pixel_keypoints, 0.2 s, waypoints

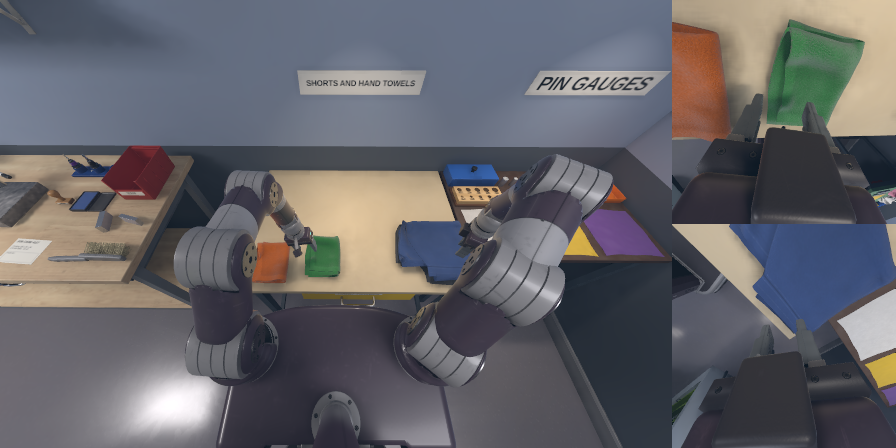R 439 86 778, 0 56 83, 50 -72 48, 35. L -119 99 915, 20 54 82, 98 -11 -17, 58. Base. Head 0 56. Camera 1699, 0 -56 -83

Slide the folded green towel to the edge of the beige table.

R643508501 L469515494486536499464538494
